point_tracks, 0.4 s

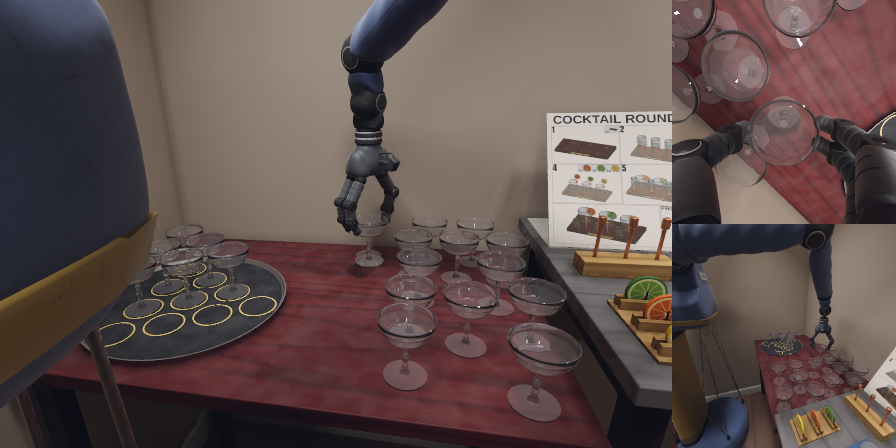R 77 -9 925, 4 94 34, -80 23 -56, 80, tips 0 -53 177, 15 49 178, -15 49 178. Camera 446, -3 -94 -34
0: (367.7, 168.4, 0.885)
1: (383.7, 214.3, 0.953)
2: (351.5, 224.0, 0.897)
3: (0.000, -0.053, 0.177)
4: (0.015, 0.049, 0.178)
5: (-0.015, 0.049, 0.178)

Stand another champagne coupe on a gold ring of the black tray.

0: (342.7, 142.6, 0.839)
1: (359.2, 193.6, 0.902)
2: (328.3, 200.7, 0.856)
3: (0.000, -0.043, 0.176)
4: (0.015, 0.041, 0.177)
5: (-0.015, 0.041, 0.177)
